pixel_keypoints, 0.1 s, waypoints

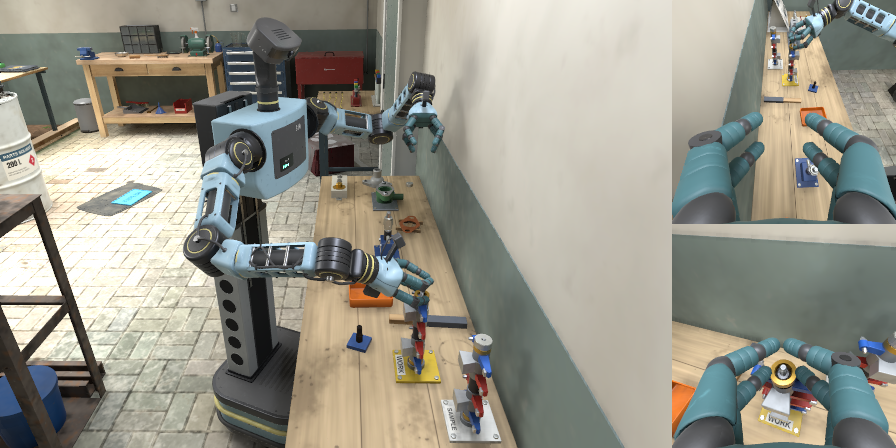R 184 131 972, 86 29 42, 27 44 -86, 2, tips 19 -12 128, 19 7 126, -19 20 130, -19 -22 131. L 251 -227 1325, -5 91 -41, -100 -2 6, 43, tips 19 29 131, 19 -30 131, -19 -30 131, -19 30 131. Base. Camera 800, -1 -89 -46

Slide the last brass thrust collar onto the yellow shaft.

R539572502583587507589600497t500491502i500510503m500497499r500505498 L585330501574381501599381500t500500500i500500500m500499500r500501500 B500500500
